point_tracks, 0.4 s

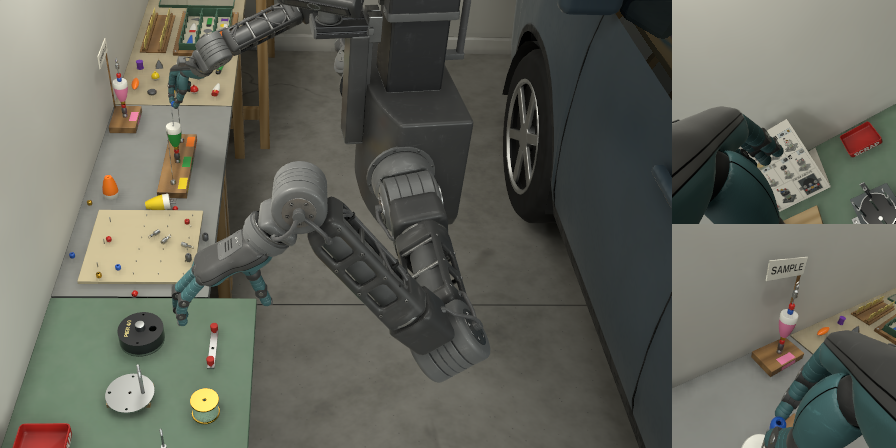R -433 -328 2157, -32 83 46, -53 -56 64, 2, tips 16 35 124, 16 60 125, 7 44 69, -10 41 61. L -158 112 1149, -4 76 65, 99 -7 14, 96, tips 15 12 123, 21 -106 124, 4 -106 125, -13 -107 122. Base. Camera 1389, 4 -76 -65
0: (183.8, 59.2, 2.102)
1: (175.2, 102.4, 2.150)
2: (172.0, 98.6, 2.164)
3: (0.016, 0.035, 0.124)
4: (0.016, 0.060, 0.125)
5: (0.007, 0.044, 0.069)
6: (-0.010, 0.041, 0.061)
10: (219.0, 238.4, 1.071)
11: (264.6, 297.8, 1.156)
12: (182.7, 304.7, 1.141)
13: (0.015, 0.012, 0.123)
14: (0.021, -0.106, 0.124)
15: (0.004, -0.106, 0.125)
16: (-0.013, -0.107, 0.122)
base: (0.000, 0.000, 0.000)

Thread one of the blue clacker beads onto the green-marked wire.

0: (182.4, 63.4, 2.105)
1: (173.7, 106.3, 2.155)
2: (170.7, 102.8, 2.167)
3: (0.017, 0.039, 0.123)
4: (0.016, 0.057, 0.124)
5: (0.007, 0.043, 0.070)
10: (219.2, 238.5, 1.071)
11: (264.7, 297.9, 1.157)
12: (182.9, 304.7, 1.141)
